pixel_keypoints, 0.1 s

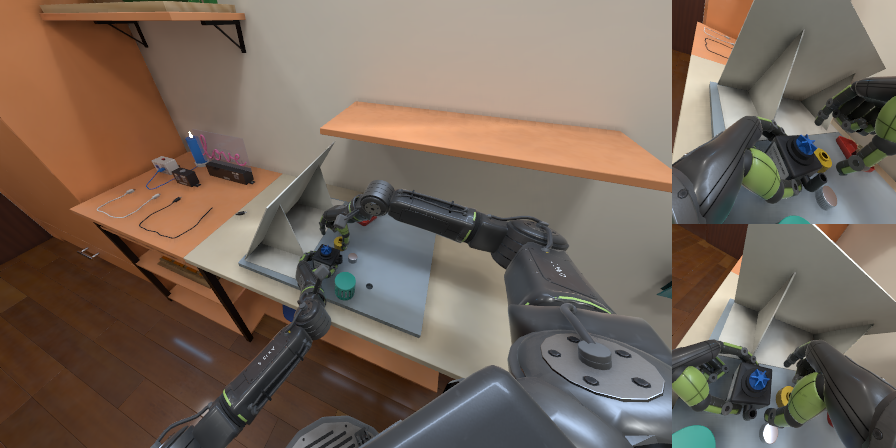R -8 43 681, -9 75 65, -73 -50 48, 47, tips 15 4 125, 15 88 126, 6 44 74, -10 40 66, -21 39 59. L -36 116 693, 50 -20 84, 83 37 -41, 60, tips 15 -11 124, 24 -86 125, 6 -86 126, -10 -43 56, -22 -42 51. Base. Head -25 42. Camera 608, 0 -74 -67

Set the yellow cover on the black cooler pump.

R500472546510524546491511543t500500500i500500500m500500500l500500500 L462578500496562504479549496t505454486i498526496m500524495r500501500l500500500 B500500500
